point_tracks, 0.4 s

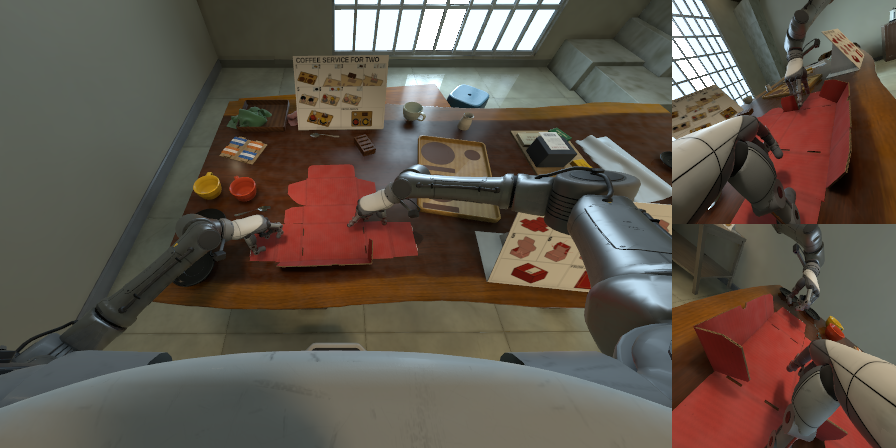R 107 1 834, -2 54 84, -100 0 -3, 73, tips 9 -10 133, 16 111 135, 7 47 80, -11 44 71. L -207 62 785, 31 54 78, -73 67 -17, 29, tips 14 -19 122, 17 -80 123, 7 -47 80, -11 -44 71. Base. Head 0 57. Camera 757, 0 -54 -84
0: (371.0, 202.1, 0.733)
1: (379.3, 223.3, 0.835)
2: (352.5, 223.4, 0.833)
3: (0.009, -0.010, 0.133)
4: (0.016, 0.111, 0.135)
5: (0.007, 0.047, 0.080)
6: (-0.011, 0.044, 0.071)
10: (249.6, 222.0, 0.691)
11: (265.5, 247.2, 0.781)
12: (277.0, 237.0, 0.789)
13: (0.014, -0.019, 0.122)
14: (0.017, -0.080, 0.123)
15: (0.007, -0.047, 0.080)
16: (-0.011, -0.044, 0.071)
base: (0.000, 0.000, 0.000)
head: (0.000, 0.998)

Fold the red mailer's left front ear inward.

0: (371.1, 205.8, 0.740)
1: (380.0, 226.0, 0.842)
2: (353.4, 226.8, 0.840)
4: (0.016, 0.113, 0.135)
5: (0.006, 0.047, 0.080)
10: (240.9, 236.3, 0.676)
11: (264.8, 258.4, 0.763)
12: (272.3, 246.4, 0.774)
13: (0.015, -0.022, 0.122)
16: (-0.011, -0.044, 0.072)
head: (0.002, 0.997)
